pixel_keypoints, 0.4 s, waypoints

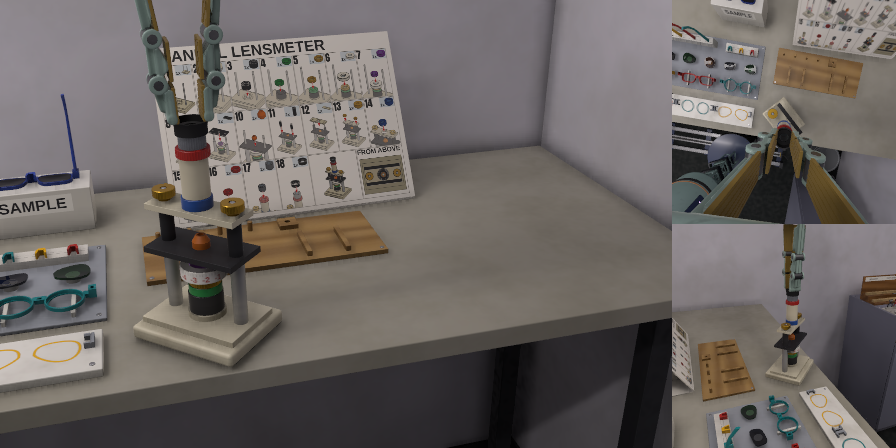R -166 -140 880, 1 91 42, 95 -14 26, 26. Base. Camera 547, -1 -91 -42

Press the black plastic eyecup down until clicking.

R341150499333315501370309499 B500500500
